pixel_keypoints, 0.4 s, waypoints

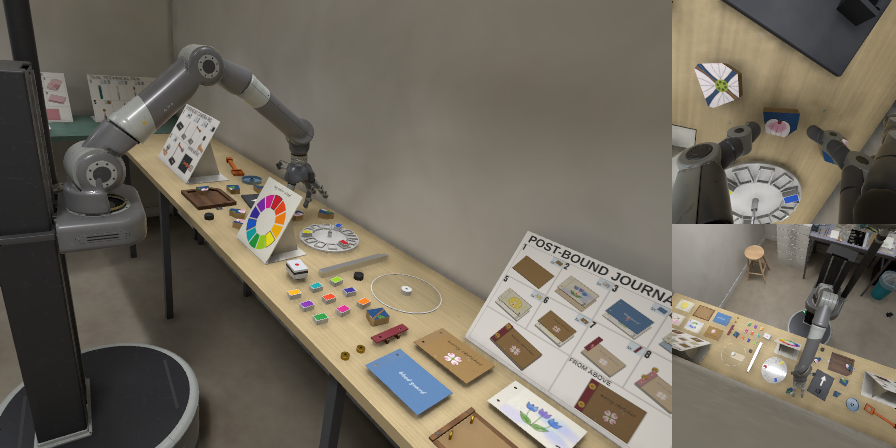R -140 -67 1558, -6 88 47, 60 -35 72, 63, tips 0 -44 176, 30 125 157, 0 42 178, -30 125 157. Base. Camera 625, 12 -91 -40

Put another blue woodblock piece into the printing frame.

R461436506452486503469475508t500500500i500500501m500500500r500499501 B500500500
